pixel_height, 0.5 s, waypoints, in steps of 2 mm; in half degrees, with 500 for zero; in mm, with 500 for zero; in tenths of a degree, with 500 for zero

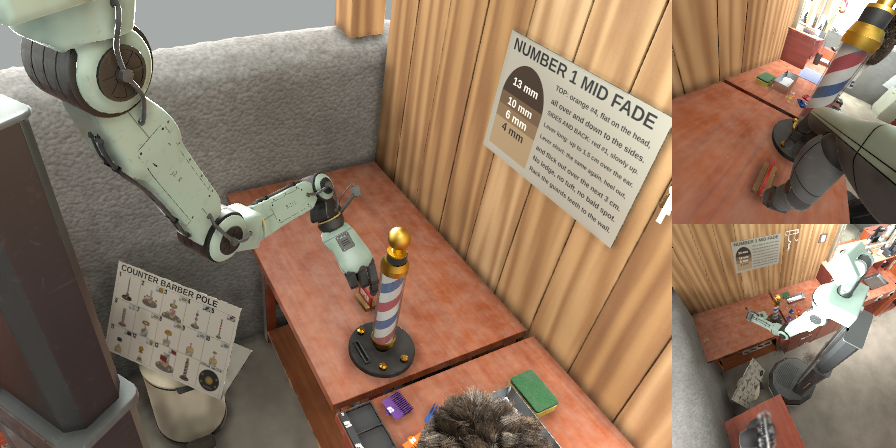R 115 981 969, 23 97 12, 48 0 -88, 50, tips 20 9 149, 19 103 150, 8 53 90, -13 48 80. Base. Camera 1836, 3 64 77, 100 -5 0

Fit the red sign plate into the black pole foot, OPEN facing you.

R361283417500501501499t500500499i500501500m500500500r500500500 B500500500
